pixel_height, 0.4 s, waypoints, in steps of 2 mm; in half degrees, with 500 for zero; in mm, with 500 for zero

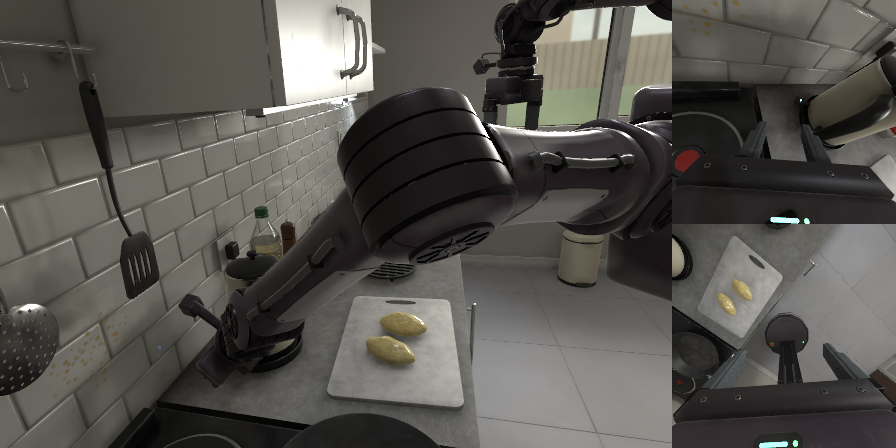R 337 126 785, 0 100 0, 86 0 51, 110. L -232 435 569, -46 66 59, 54 -32 78, 49. Camera 1483, -2 33 94, 100 7 0

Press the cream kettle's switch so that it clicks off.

R510140679500500500500 L210363495480542529500
